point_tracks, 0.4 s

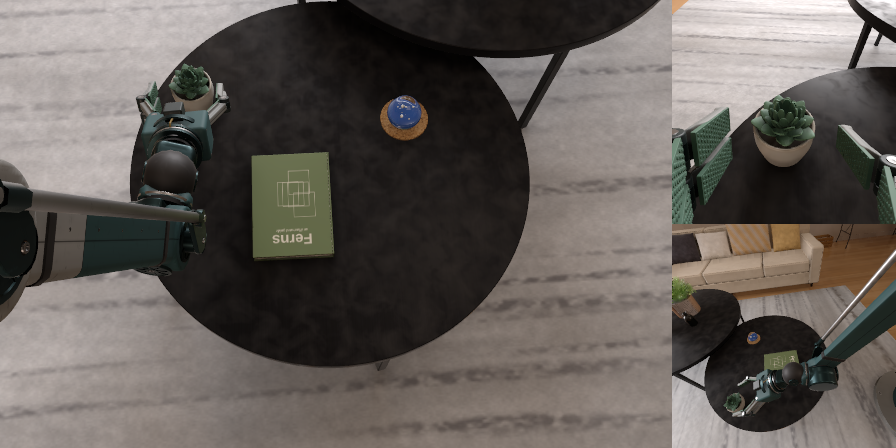R -289 -249 1286, -9 -58 81, 99 -10 4, 114. Camera 1575, 1 -34 -94
0: (180.6, 123.0, 1.188)
1: (151.9, 98.3, 1.283)
2: (221.1, 91.6, 1.288)

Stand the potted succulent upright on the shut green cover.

0: (181.8, 121.6, 1.198)
1: (152.8, 97.0, 1.292)
2: (221.5, 90.4, 1.298)
